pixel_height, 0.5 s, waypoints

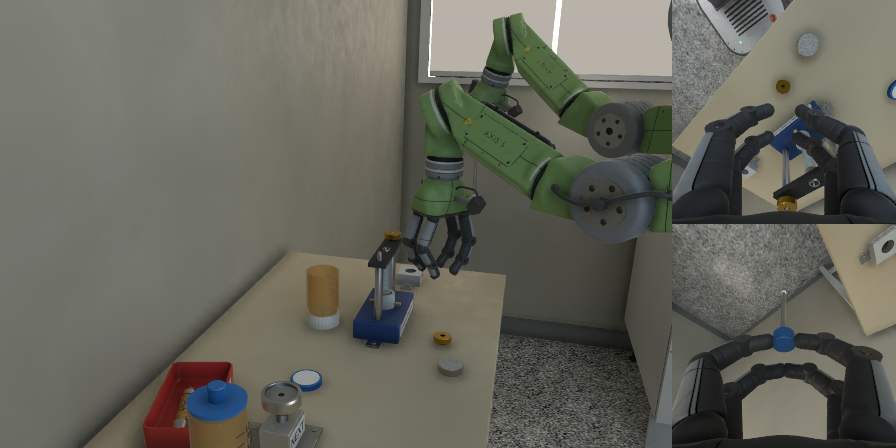R 303 269 1385, -20 94 28, -82 0 -57, 17, tips 18 -16 131, 18 17 131, -18 5 130, -18 -6 130. L 168 384 957, -1 100 0, -88 -1 -48, 22, tips 18 19 147, 18 -19 147, -18 -19 147, -18 18 146. Base. Camera 519, 0 31 95, 100 0 0

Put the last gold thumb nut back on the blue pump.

R470144251500500500485t500514492i498477484m500479485r500520485 L442315050500414499500t499500500i500500500m500500500r500501500 B500500500
